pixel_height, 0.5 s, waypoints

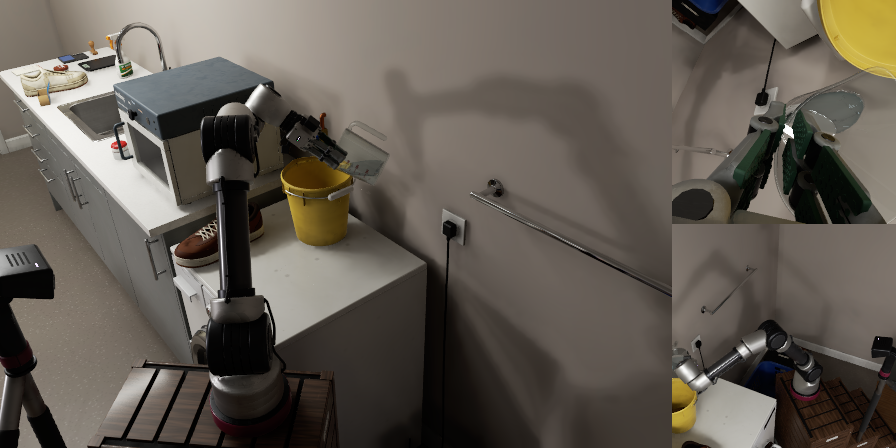R -39 767 1517, 75 64 -17, 25 -4 97, 10. Camera 1089, -3 54 84, 100 5 0

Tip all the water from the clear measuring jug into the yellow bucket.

R332155322495500482490
